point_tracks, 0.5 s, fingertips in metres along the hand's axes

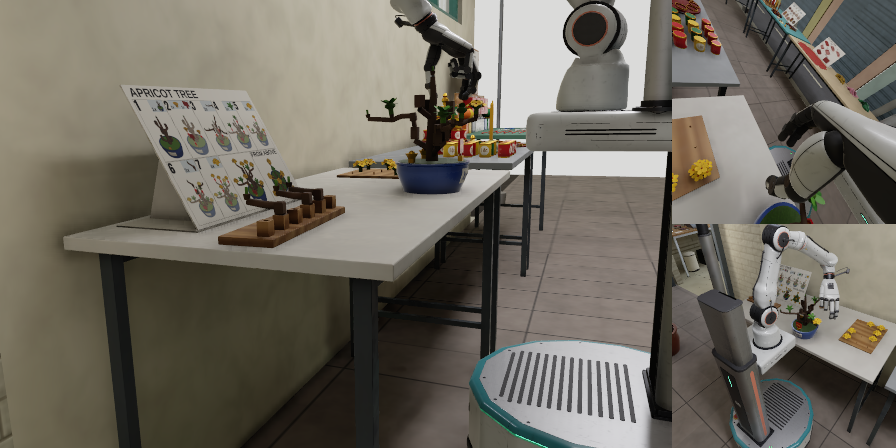R 322 -373 1632, 2 98 21, 97 -7 22, 70, tips 21 21 176, 33 112 178, 9 112 178, -14 57 94, -30 55 85. Base. Camera 945, -2 -98 -19
0: (449.1, 48.3, 1.607)
1: (433.3, 92.4, 1.622)
2: (462.7, 91.9, 1.642)
3 thumb: (0.021, 0.021, 0.176)
4 index: (0.033, 0.112, 0.178)
5 middle: (0.009, 0.112, 0.178)
6 ring: (-0.014, 0.057, 0.094)
7 little: (-0.030, 0.055, 0.085)
base: (0.000, 0.000, 0.000)

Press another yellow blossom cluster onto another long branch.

0: (425.8, 75.5, 1.680)
1: (413.2, 117.5, 1.681)
2: (435.2, 116.7, 1.733)
3 thumb: (0.021, 0.020, 0.176)
7 little: (-0.030, 0.055, 0.084)
